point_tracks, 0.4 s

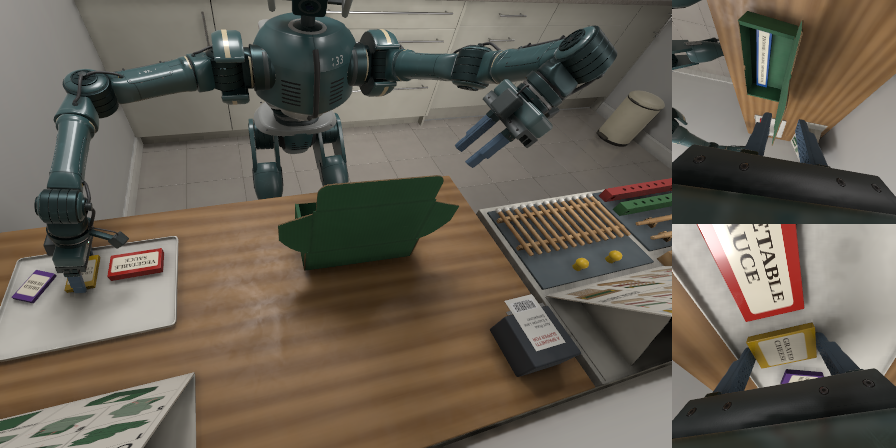R -569 104 735, -34 66 67, 28 75 -59, 83. L 245 -132 602, -61 57 55, 22 78 -58, 35. Base. Camera 712, 10 -63 -77
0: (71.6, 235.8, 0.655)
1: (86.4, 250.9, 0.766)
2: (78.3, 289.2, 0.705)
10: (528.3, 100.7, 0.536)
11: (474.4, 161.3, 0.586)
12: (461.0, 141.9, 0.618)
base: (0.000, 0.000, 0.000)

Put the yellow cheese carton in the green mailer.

0: (53.9, 205.4, 0.591)
1: (71.8, 228.9, 0.699)
2: (63.8, 265.0, 0.644)
